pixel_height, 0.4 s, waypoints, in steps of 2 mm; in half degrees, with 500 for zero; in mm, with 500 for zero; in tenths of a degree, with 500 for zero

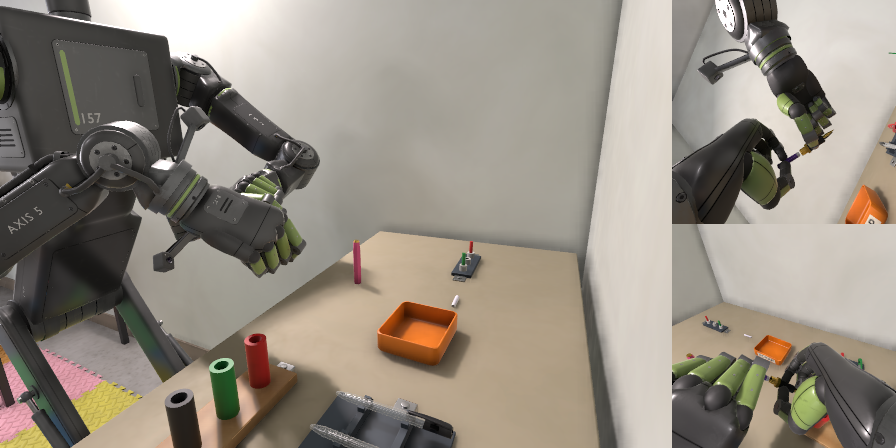R -87 183 480, 19 83 53, 94 1 -35, 0, tips 17 36 106, 19 55 107, 6 45 63, -10 43 56, -22 41 51. L -72 147 521, 91 33 -23, -16 81 56, 0, tips 18 -37 107, 19 -52 108, 7 -45 62, -10 -44 56, -22 -42 50. Base. Camera 1087, -1 27 96, 100 4 0

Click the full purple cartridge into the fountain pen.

R277259452500500500500t503516492i504484488m500499500r500500500l501499500 L289226469501500500501t501488493i503513491m500500500r500500500l500500500 B500500500
